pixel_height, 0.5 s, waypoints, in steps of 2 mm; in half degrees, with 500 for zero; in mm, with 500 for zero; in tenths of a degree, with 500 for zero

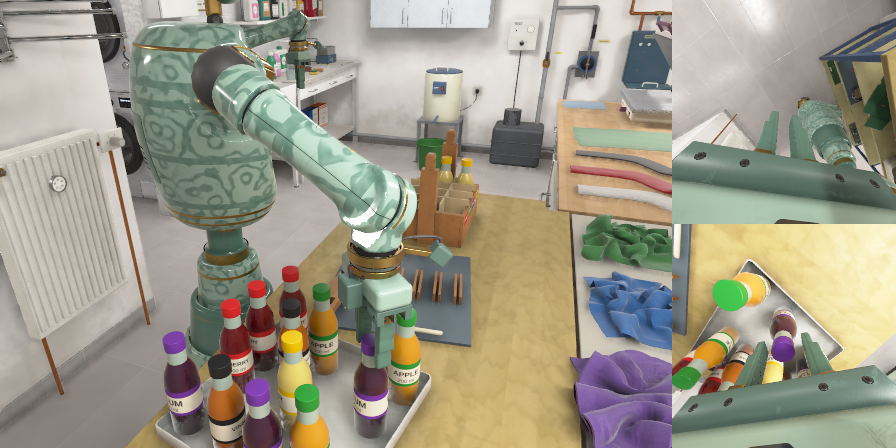R 42 423 521, -1 100 0, 38 0 -93, 47. L -136 280 1826, 0 100 0, 42 0 -91, 16. Base. Camera 1440, -1 42 91, 100 2 0

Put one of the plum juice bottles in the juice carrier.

R371344508500500500453 L299084580500500500500 B500500500
